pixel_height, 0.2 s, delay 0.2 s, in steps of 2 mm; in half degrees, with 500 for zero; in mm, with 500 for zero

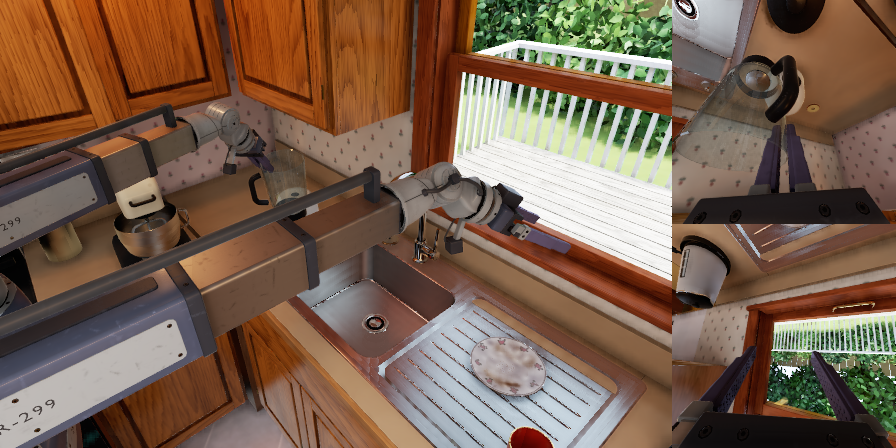R 340 441 616, 85 50 15, -18 0 98, 80. L -214 512 1062, 23 80 56, -95 6 31, 8. Camera 1582, -3 55 83, 100 5 0

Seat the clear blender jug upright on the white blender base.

R545230570500500500500 L264151537502498499492
